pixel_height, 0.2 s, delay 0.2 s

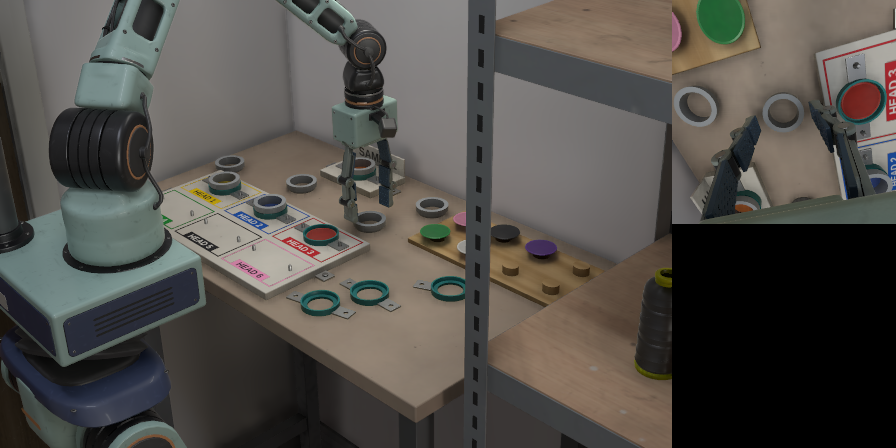R 17 829 1651, 1 100 0, -75 0 -66, 68. Base. Camera 876, -2 47 88, 100 5 0

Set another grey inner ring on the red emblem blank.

R368209031500500500500 B500500500
